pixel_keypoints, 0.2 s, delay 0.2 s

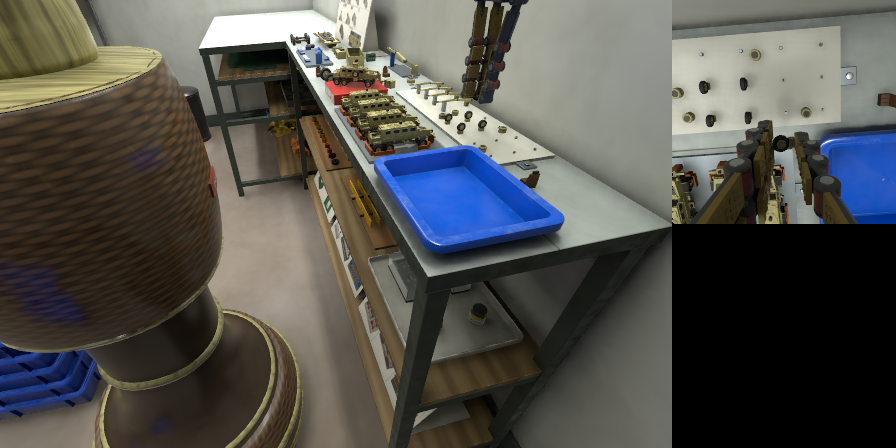R 236 -221 529, 3 79 62, 19 60 -77, 20. Base. Camera 1052, -4 -78 -62

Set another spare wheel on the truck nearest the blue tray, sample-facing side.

R707207507674328504687340512 B500500500
